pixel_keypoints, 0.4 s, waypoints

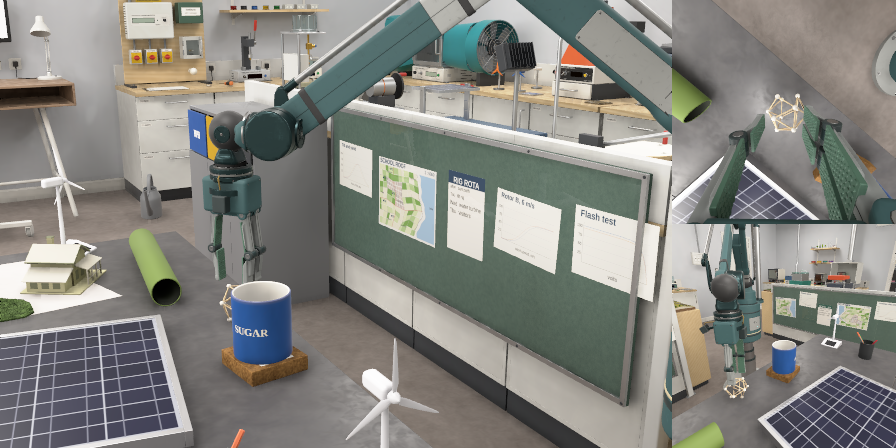R -216 102 1636, 1 96 27, 91 11 -41, 66. Camera 648, -1 -96 -27

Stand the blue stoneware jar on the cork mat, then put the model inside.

R397501504383576504417583503
